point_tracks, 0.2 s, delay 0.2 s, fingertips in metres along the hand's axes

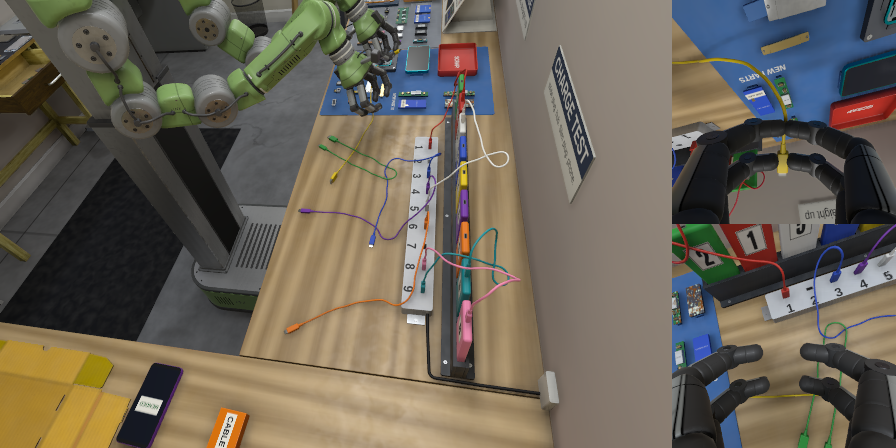R 113 -310 1011, 60 61 51, -43 79 -44, 34, tips 19 -27 131, 18 23 131, -18 23 131, -18 -23 131. L 164 -494 1145, 65 57 50, 42 -82 39, 0, tips 18 6 130, 18 -5 131, -18 -13 129, -18 11 130. Base. Camera 756, -14 -61 -78
0: (351.5, 66.8, 0.950)
1: (382.1, 97.8, 1.023)
2: (374.3, 111.2, 1.000)
3 thumb: (0.019, -0.027, 0.131)
4 index: (0.018, 0.023, 0.131)
5 middle: (-0.018, 0.023, 0.131)
6 ring: (-0.018, -0.023, 0.131)
10: (365.6, 22.7, 1.086)
11: (391.8, 54.1, 1.149)
12: (389.3, 58.5, 1.141)
13 thumb: (0.018, 0.006, 0.130)
14 index: (0.018, -0.005, 0.131)
15 middle: (-0.018, -0.013, 0.129)
16 ring: (-0.018, 0.011, 0.130)
base: (0.000, 0.000, 0.000)

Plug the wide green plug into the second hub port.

0: (342.6, 73.9, 0.972)
1: (360.8, 110.8, 1.058)
2: (354.7, 117.6, 1.046)
3 thumb: (0.019, -0.017, 0.128)
4 index: (0.018, 0.014, 0.127)
5 middle: (-0.018, 0.012, 0.126)
6 ring: (-0.018, -0.014, 0.127)
10: (365.5, 22.7, 1.086)
11: (391.7, 54.0, 1.149)
12: (389.3, 58.4, 1.141)
13 thumb: (0.018, -0.015, 0.111)
14 index: (0.018, 0.027, 0.099)
15 middle: (-0.018, 0.018, 0.104)
16 ring: (-0.018, -0.020, 0.103)
